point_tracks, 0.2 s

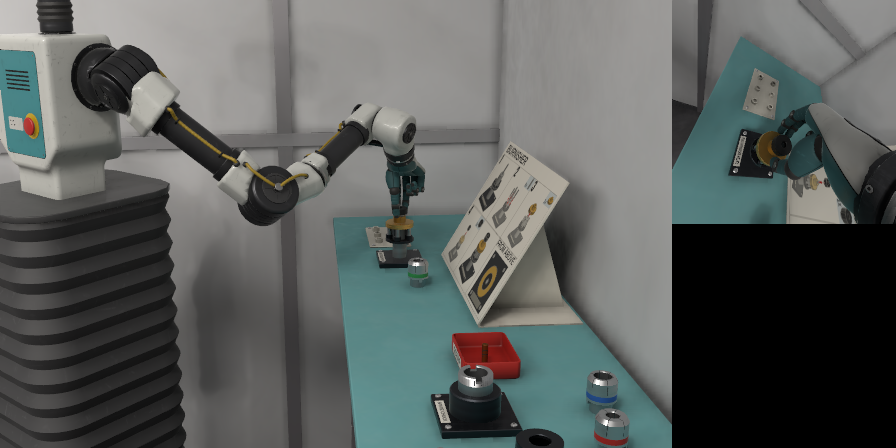R 140 -34 1816, 3 97 25, 27 -25 93, 39, tips 15 19 124, 24 74 126, 7 74 125, -10 40 66, -21 39 60. Base. Camera 578, -2 -96 -27
0: (397.5, 154.3, 1.786)
1: (395.2, 210.7, 1.789)
2: (400.4, 204.4, 1.844)
3: (0.015, 0.019, 0.124)
4: (0.024, 0.074, 0.126)
5: (0.007, 0.074, 0.125)
6: (-0.010, 0.040, 0.066)
7: (-0.021, 0.039, 0.060)
base: (0.000, 0.000, 0.000)

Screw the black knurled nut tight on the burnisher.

0: (398.4, 153.9, 1.784)
1: (401.0, 210.4, 1.787)
2: (396.1, 204.0, 1.845)
3: (0.015, 0.019, 0.125)
